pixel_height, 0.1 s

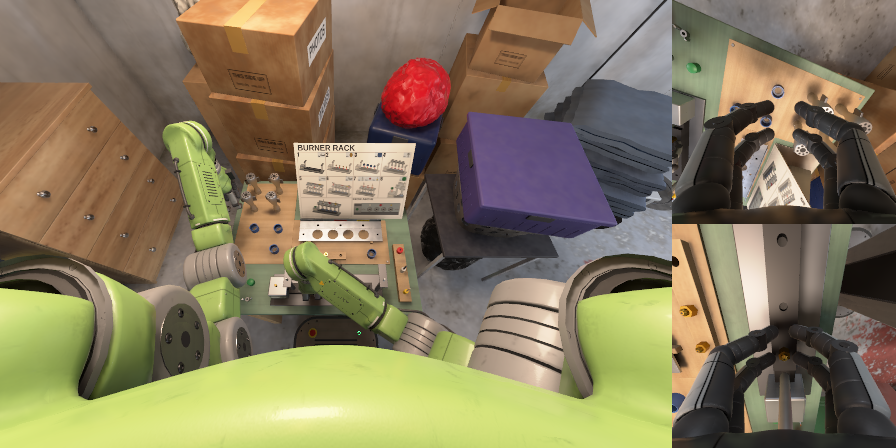R -74 754 166, 0 100 0, 0 -1 -100, 11, tips 18 -13 146, 18 14 146, -18 18 146, -18 -18 146. L -341 620 413, 0 100 0, -34 0 94, 22, tips 18 19 146, 18 -19 146, -18 -19 146, -18 19 146. Base. Head 0 62. Camera 809, 0 88 47, 100 0 0

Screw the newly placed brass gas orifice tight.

R312282055501447500509t500495501i500504500m500501501r500500500 L232200189500500500501t500500500i500500500m500500500r500500500 B500500500
